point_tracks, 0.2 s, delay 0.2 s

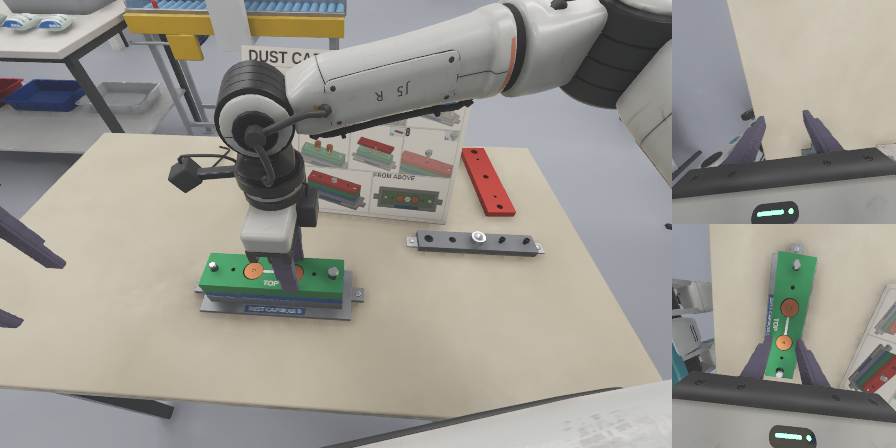R -66 68 444, 0 63 77, 6 -77 63, 44. L -389 81 367, 0 63 78, 6 -77 63, 70. Base. Camera 467, 0 -63 -77
0: (280.1, 216.6, 0.351)
1: (288.3, 286.7, 0.424)
2: (294.9, 250.5, 0.464)
10: (-77.0, 228.9, 0.274)
11: (51.8, 257.3, 0.395)
12: (-0.2, 322.3, 0.339)
base: (0.000, 0.000, 0.000)

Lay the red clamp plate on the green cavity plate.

0: (297.5, 195.2, 0.334)
1: (303.0, 283.0, 0.396)
2: (308.0, 227.1, 0.457)
